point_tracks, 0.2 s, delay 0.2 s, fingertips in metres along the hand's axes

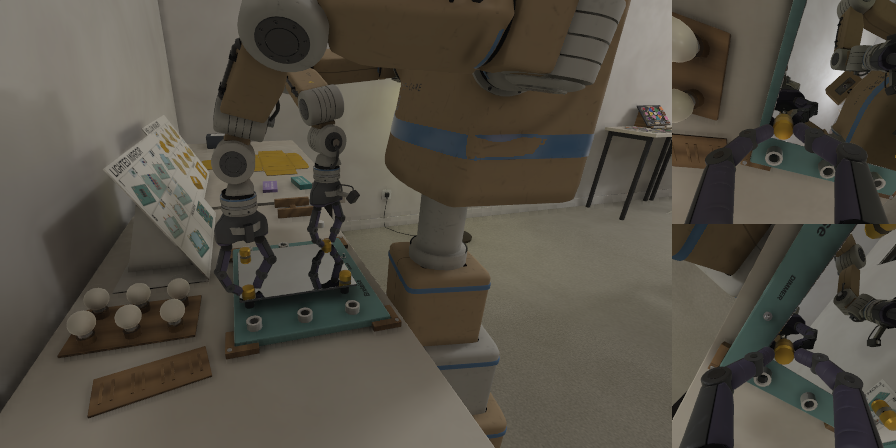R -22 36 834, -1 92 39, -67 29 -69, 21, tips 0 -18 146, 0 19 146. L -164 113 649, -1 92 39, 81 -22 54, 20, tips 0 18 145, 0 -19 146. Base. Camera 425, 1 -92 -39
0: (325.7, 190.3, 0.787)
1: (331.5, 235.6, 0.848)
2: (319.8, 241.0, 0.820)
3 thumb: (0.000, -0.018, 0.146)
4 index: (0.000, 0.019, 0.146)
10: (240.6, 224.7, 0.602)
11: (257.1, 280.5, 0.660)
12: (236.5, 287.3, 0.638)
13 thumb: (0.000, 0.018, 0.145)
14 index: (0.000, -0.019, 0.146)
base: (0.000, 0.000, 0.000)

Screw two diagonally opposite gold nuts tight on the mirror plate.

0: (325.3, 190.7, 0.788)
1: (331.7, 235.5, 0.851)
2: (318.5, 241.7, 0.819)
3 thumb: (0.000, -0.021, 0.146)
4 index: (0.000, 0.022, 0.146)
10: (240.4, 225.4, 0.602)
11: (258.5, 280.5, 0.662)
12: (234.6, 288.5, 0.637)
13 thumb: (0.000, 0.022, 0.145)
14 index: (0.000, -0.022, 0.146)
